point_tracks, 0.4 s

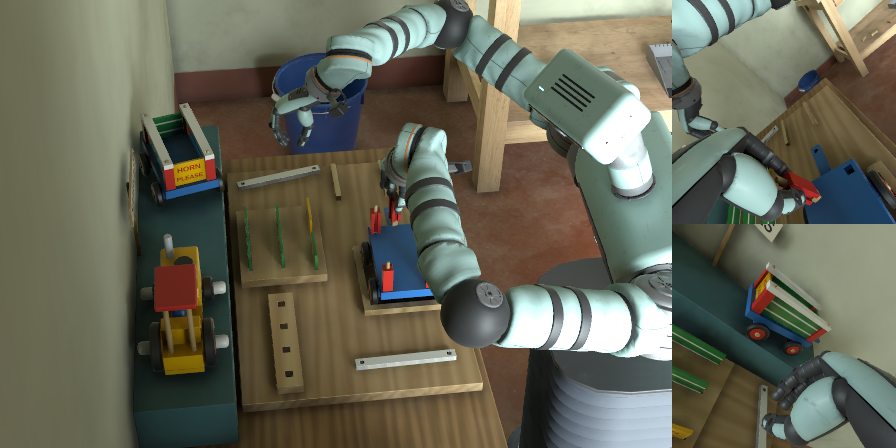R -75 -145 1944, 1 75 66, -97 -14 17, 14, tips 13 26 104, 18 53 105, 3 53 105. L 96 -37 1835, -1 75 66, 38 61 -69, 4, tips 13 -27 104, 13 -49 105, 5 -38 53. Base. Camera 1339, 0 -75 -66
0: (289.6, 81.9, 1.865)
1: (301.4, 140.8, 1.942)
2: (282.3, 138.2, 1.947)
3: (0.013, 0.026, 0.104)
4: (0.018, 0.053, 0.105)
5: (0.003, 0.053, 0.105)
10: (397.5, 142.0, 1.756)
11: (397.0, 205.1, 1.827)
12: (390.8, 196.2, 1.844)
13: (0.013, -0.027, 0.104)
14: (0.013, -0.049, 0.105)
15: (0.005, -0.038, 0.053)
base: (0.000, 0.000, 0.000)

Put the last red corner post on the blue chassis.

0: (289.6, 81.9, 1.865)
1: (301.5, 140.8, 1.941)
2: (282.3, 138.2, 1.947)
5: (0.004, 0.053, 0.105)
10: (418.0, 140.9, 1.784)
11: (415.6, 202.4, 1.856)
12: (413.3, 194.7, 1.871)
13: (0.014, -0.040, 0.100)
14: (0.015, -0.037, 0.101)
